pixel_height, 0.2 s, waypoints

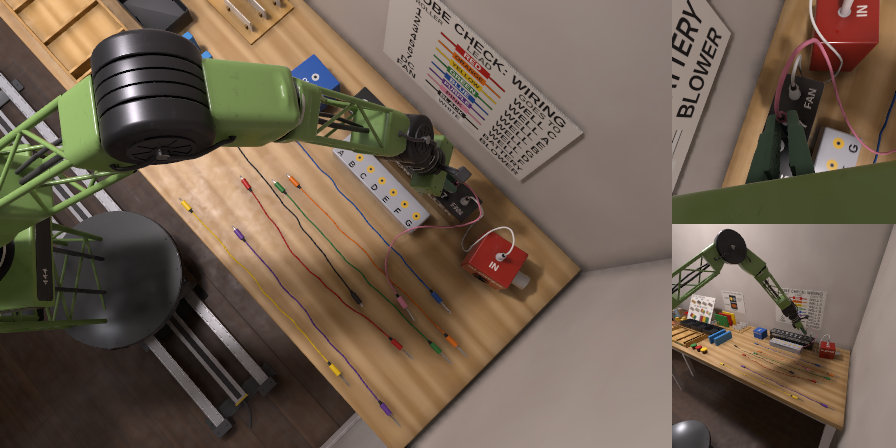R 225 1072 264, 55 82 -17, -29 0 -96, 11. Camera 1188, -3 99 17, 100 3 0

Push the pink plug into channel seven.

R453185116500500500489
